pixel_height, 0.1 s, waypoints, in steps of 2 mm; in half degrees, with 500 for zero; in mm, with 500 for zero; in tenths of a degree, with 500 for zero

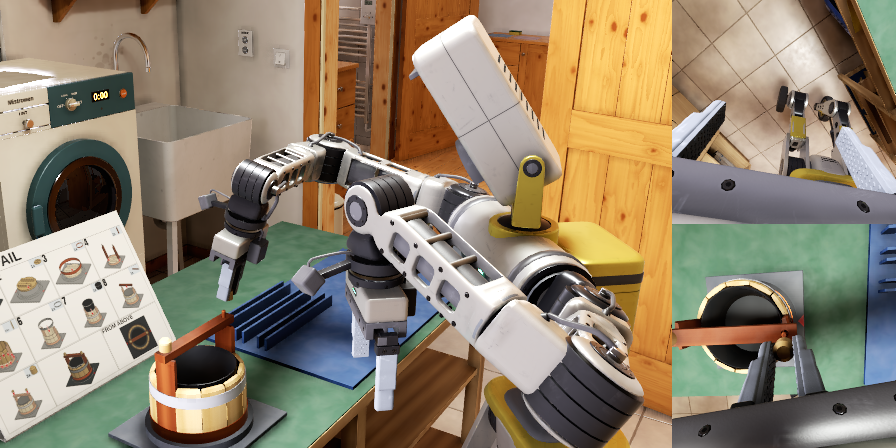R -172 580 1247, -24 97 10, 37 -1 93, 19. L 54 487 827, 0 100 0, -19 0 98, 110. Base. Camera 1638, 1 34 94, 100 -2 0

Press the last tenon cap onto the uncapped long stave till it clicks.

R227288529500500500481 L371370576 B500500500
